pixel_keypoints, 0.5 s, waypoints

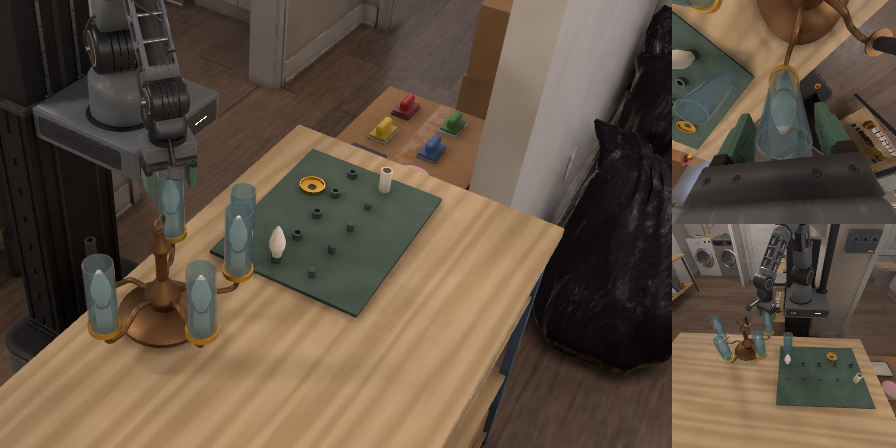R -319 -81 1674, -9 76 64, -90 22 -38, 70. Base. Camera 1259, 9 -76 -64

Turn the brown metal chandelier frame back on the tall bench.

R331325480355399481309412481 B500500500
